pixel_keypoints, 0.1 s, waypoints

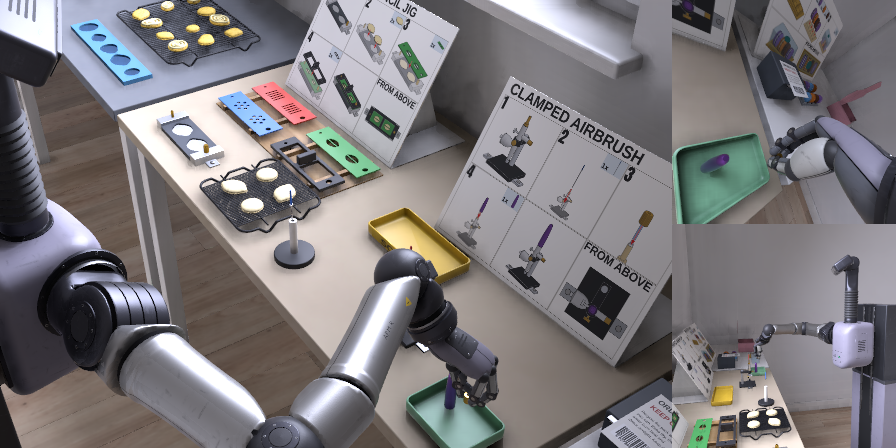R 175 223 1157, 1 79 61, 89 27 -36, 2, tips 13 32 104, 20 43 104, 5 49 105, -8 35 49. Base. Camera 972, -1 -80 -61

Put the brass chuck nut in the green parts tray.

R634699535621788532633794534t499505498i500500500m501496498r500500499 B500500500
